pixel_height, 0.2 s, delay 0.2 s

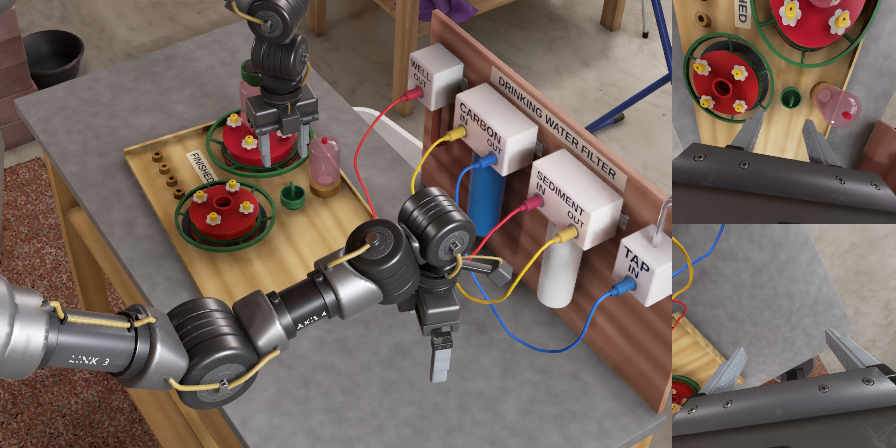R 119 1150 953, 0 100 0, 18 0 -98, 110. L -90 1248 1440, 0 100 0, 93 0 37, 55. Camera 1388, 0 70 71, 100 0 0

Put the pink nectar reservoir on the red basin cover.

R426337239 L319126158501437500519
